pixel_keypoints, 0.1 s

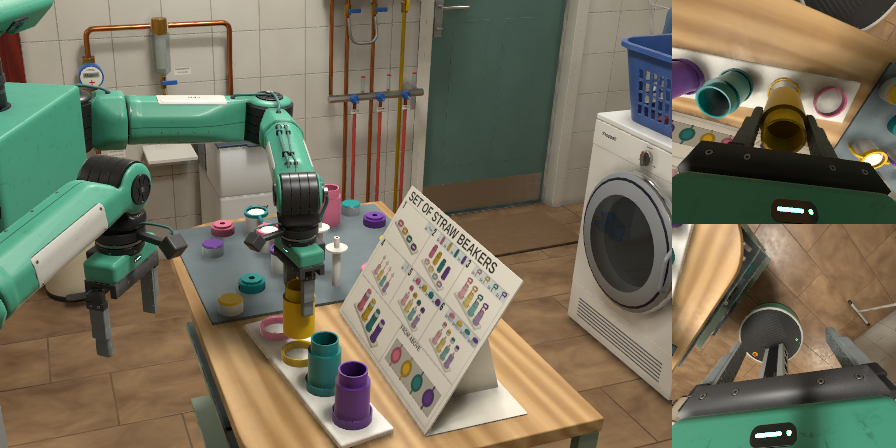R -287 139 1147, -2 91 41, -30 39 -87, 110. L -66 138 1488, -1 91 41, -47 -37 81, 57. Base. Camera 873, 2 -91 -41

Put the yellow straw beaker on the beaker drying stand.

R285532500 L462525501455602498471627503 B500500500
